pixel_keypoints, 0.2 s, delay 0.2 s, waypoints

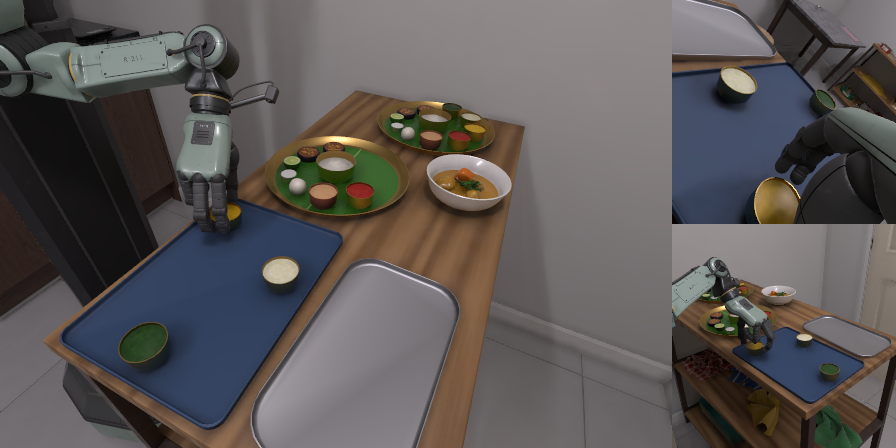R -202 -28 652, -4 76 65, -7 65 -76, 68, tips 19 13 148, 31 100 150, 8 100 150, -13 48 79. Base. Camera 456, 4 -76 -65

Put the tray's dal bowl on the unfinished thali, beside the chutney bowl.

R378399515397463512382507513t500500500i500500500m500500500r500500500 B500500500
